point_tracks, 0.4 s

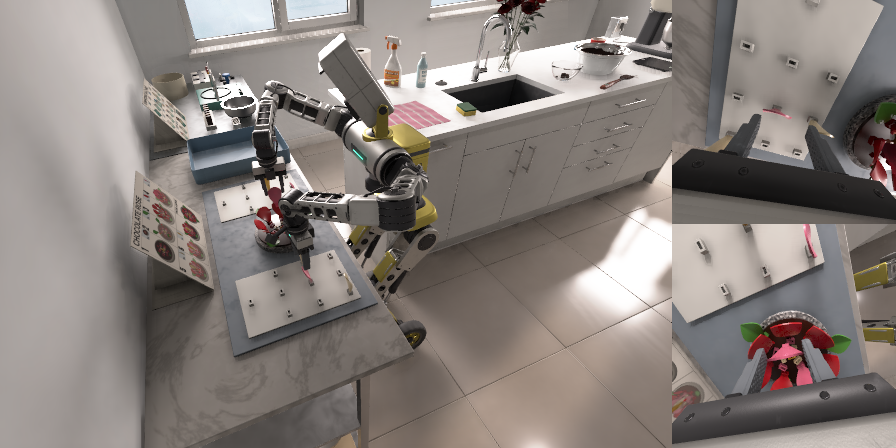R -225 -123 1295, 6 73 69, 97 -20 13, 49. L -103 103 1072, 5 76 65, -46 -56 69, 62. Base. Camera 895, -5 -76 -65
0: (267.0, 161.6, 1.212)
1: (263.7, 191.1, 1.290)
2: (282.6, 187.6, 1.299)
10: (296.1, 227.4, 0.994)
11: (295.6, 248.9, 1.101)
12: (306.3, 266.0, 1.044)
base: (0.000, 0.000, 0.000)

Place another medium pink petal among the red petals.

0: (272.4, 173.1, 1.227)
1: (269.7, 200.8, 1.309)
2: (287.2, 199.0, 1.310)
10: (297.1, 231.9, 0.991)
11: (297.7, 252.6, 1.098)
12: (306.2, 270.8, 1.039)
